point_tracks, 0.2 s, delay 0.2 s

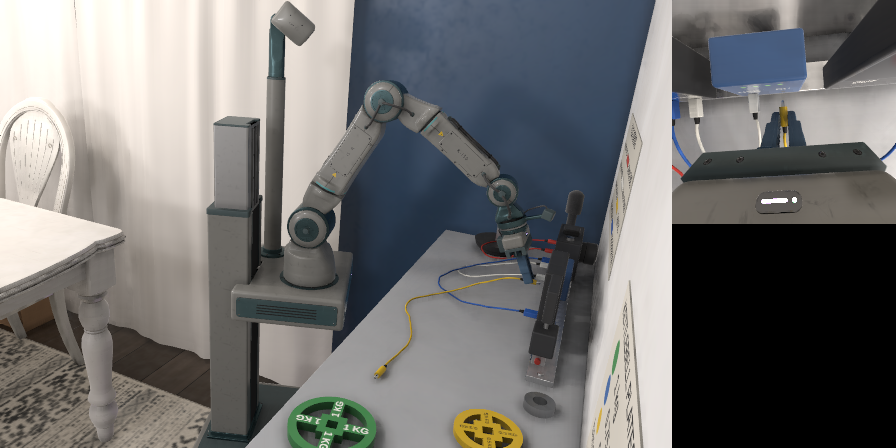R 468 129 1339, 32 94 14, -43 27 -86, 10. Base. Camera 599, 6 -94 -33
0: (513.8, 230.1, 1.323)
1: (528.2, 274.0, 1.353)
2: (526.5, 278.5, 1.326)
base: (0.000, 0.000, 0.000)

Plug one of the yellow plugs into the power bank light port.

0: (519.0, 231.3, 1.316)
1: (533.1, 276.3, 1.341)
2: (532.1, 279.2, 1.324)
